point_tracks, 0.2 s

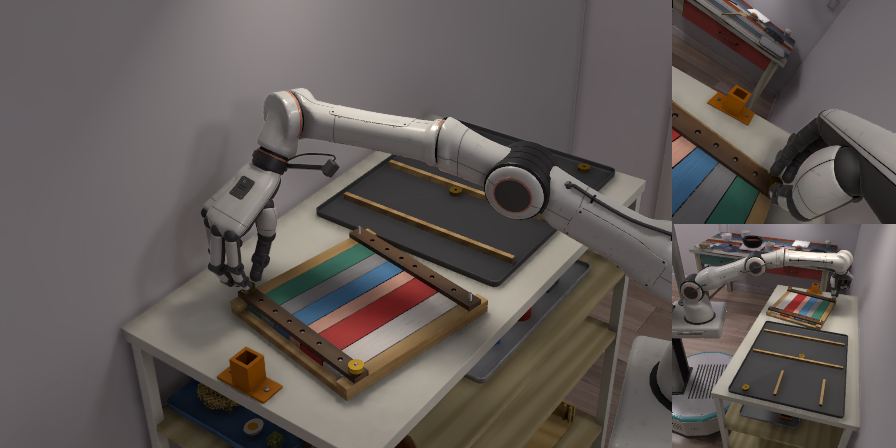R -153 90 1787, 2 85 53, -72 38 -58, 9, tips 22 52 176, 33 82 178, 9 83 178, -14 57 93, -30 56 84. Base. Camera 1132, -4 -83 -55
0: (243.2, 216.3, 1.723)
1: (254.3, 270.9, 1.795)
2: (241.4, 277.8, 1.778)
3: (0.022, 0.052, 0.176)
4: (0.033, 0.082, 0.178)
5: (0.009, 0.083, 0.178)
6: (-0.014, 0.057, 0.093)
7: (-0.030, 0.056, 0.084)
base: (0.000, 0.000, 0.000)

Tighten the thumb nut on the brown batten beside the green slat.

0: (243.2, 218.9, 1.725)
1: (252.7, 274.1, 1.795)
2: (243.1, 279.3, 1.783)
3: (0.023, 0.059, 0.174)
4: (0.033, 0.078, 0.177)
5: (0.009, 0.080, 0.177)
6: (-0.014, 0.057, 0.091)
7: (-0.030, 0.056, 0.082)
